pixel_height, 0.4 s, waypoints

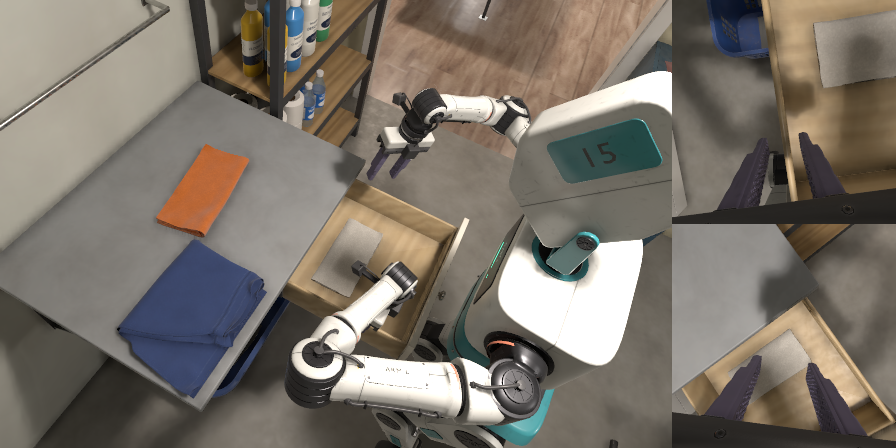R 236 919 778, -20 98 4, 93 18 32, 60. L 206 1080 429, -9 99 5, 46 0 89, 40. Base. Camera 1201, 10 83 55, 99 -12 0

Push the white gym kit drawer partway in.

L362324087500500500497
